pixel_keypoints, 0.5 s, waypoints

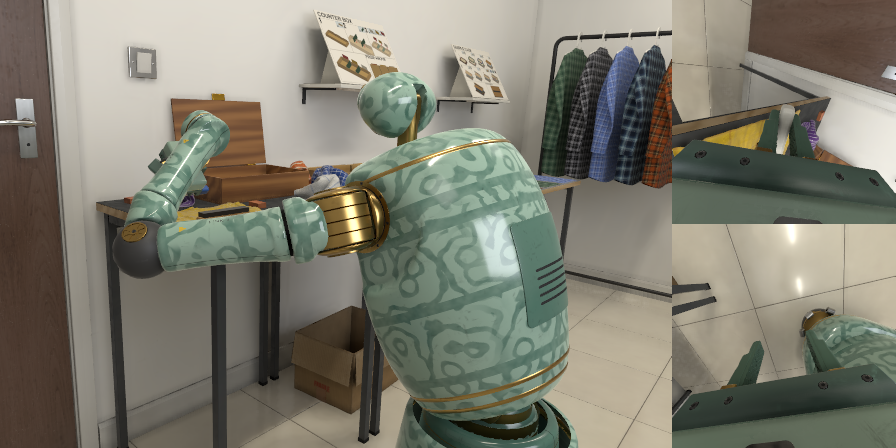R 326 344 1388, -5 98 21, 75 17 -64, 60. L -373 -63 1146, -57 54 62, -48 -83 28, 15. Base. Camera 1094, 4 -97 -22

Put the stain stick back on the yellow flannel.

R625628500 L399408601376452592381464593 B500500500
